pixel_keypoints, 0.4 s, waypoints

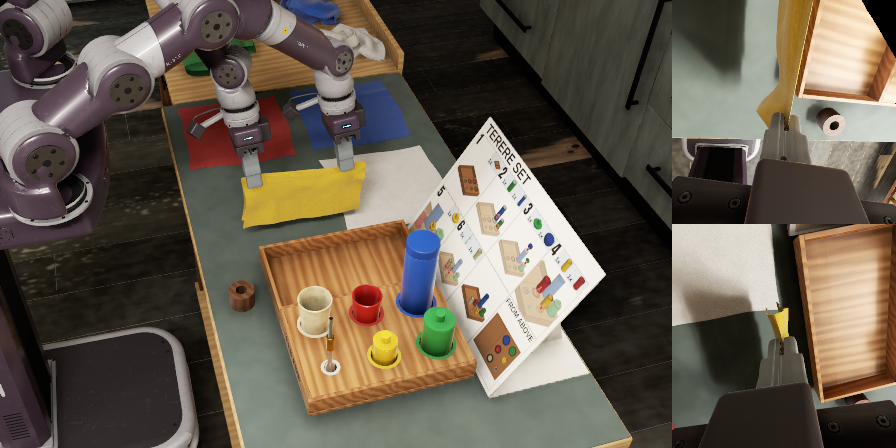R 18 -117 1572, 12 79 60, 28 55 -79, 2. L -154 -83 1531, 12 84 52, 27 48 -83, 2. Base. Camera 1158, 2 -73 -68

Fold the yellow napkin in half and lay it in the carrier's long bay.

R516344485526426479529432481 L420365486436458480434454478
